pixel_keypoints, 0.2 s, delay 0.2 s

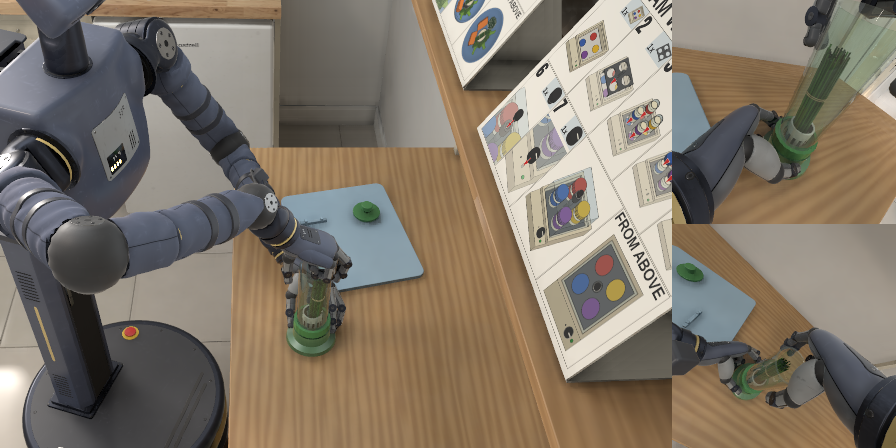R -42 92 1317, -7 71 70, 98 -9 19, 70, tips 15 4 125, 24 89 125, 7 89 125, -10 40 66, -21 39 59. L -50 192 1430, -10 98 -18, -99 -10 1, 63, tips 16 -12 124, 23 -91 128, 6 -89 125, -10 -43 56, -22 -42 51. Base. Camera 1175, 7 -71 -70

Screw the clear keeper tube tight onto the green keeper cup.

R479505499456594489496557512t500500500i500500500m500500500r500500500l500500500 L480555500457643500491648500t504460489i499511501m500526495r500500500l501501501 B500500500
